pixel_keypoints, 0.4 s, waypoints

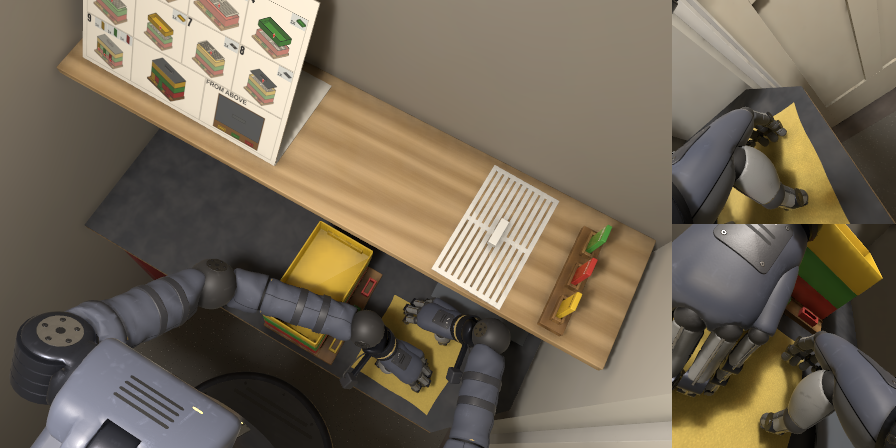R 203 242 1379, -3 34 94, -83 -54 17, 75, tips 15 2 124, 21 92 125, 4 92 125, -13 92 122, -27 90 109. L 138 336 1343, -2 35 94, -86 -47 16, 75, tips 15 -1 125, 21 -92 125, 4 -92 126, -12 -92 121, -28 -93 108. Base. Camera 2115, 3 -35 -94

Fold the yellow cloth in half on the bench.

R596644507603674507571642506t500500500i500500500m500500500r500500500l499502500 L567714506541707506581742505t500500500i500500500m500501500r500500500l500500500
